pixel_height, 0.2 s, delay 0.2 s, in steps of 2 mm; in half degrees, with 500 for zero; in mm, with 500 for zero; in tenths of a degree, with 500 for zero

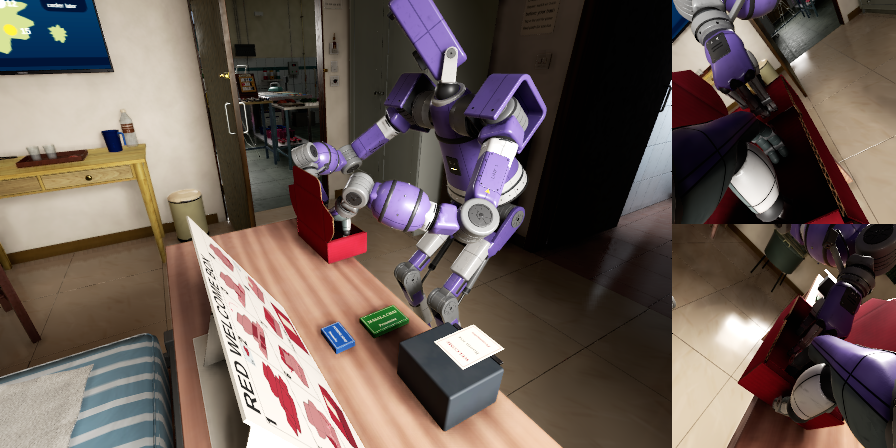R -72 461 1003, -12 99 -3, 46 3 -89, 5, tips 16 43 123, 22 62 123, 6 63 123, -11 44 56. L -10 477 879, -5 100 -3, 58 0 -81, 55, tips 14 -12 124, 23 -82 125, 6 -82 125, -10 -40 66. Base. Camera 1254, -1 43 90, 100 2 0

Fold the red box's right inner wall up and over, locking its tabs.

R317225387504501499495t501519492i500498499m499498499r500499501 L336246381499501498505t500505500i502497501m500500500r500500499 B500500500
